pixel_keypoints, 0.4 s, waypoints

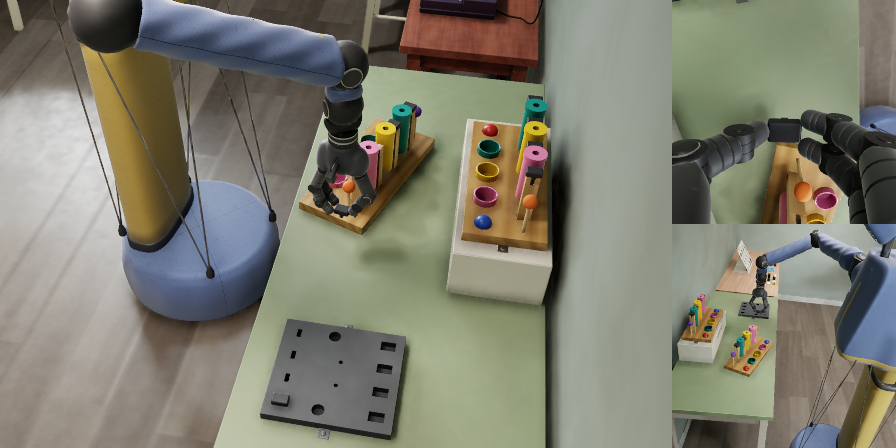R 14 -40 1703, 0 71 70, -92 -27 28, 29, tips 0 -26 176, 15 25 178, -15 25 178. Base. Camera 1353, 1 -71 -70

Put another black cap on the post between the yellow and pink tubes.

R528320543533388542520382540t500507498i500494499m500494499
